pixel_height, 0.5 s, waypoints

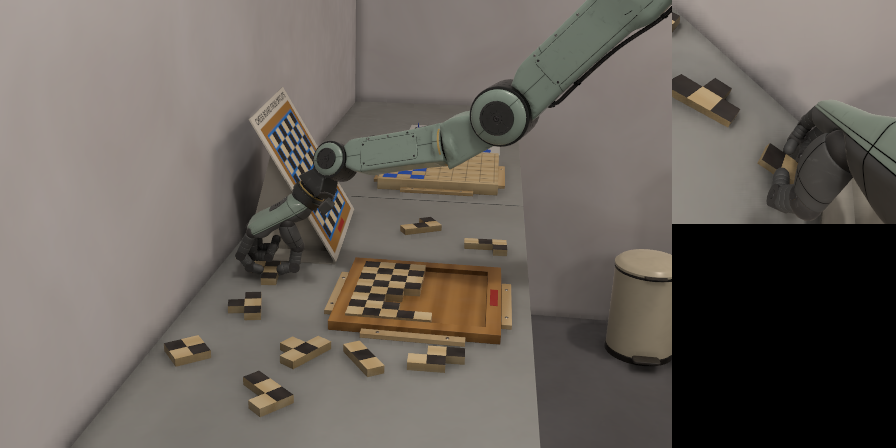R -130 651 1505, -3 100 0, -100 -3 4, 12, tips 22 34 129, 24 77 131, 8 52 90, -13 48 80. Base. Camera 660, 0 34 94, 100 0 0

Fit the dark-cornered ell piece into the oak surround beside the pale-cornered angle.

R269273009500501500488t501515494i502485493m500500495r500500495 B500500500
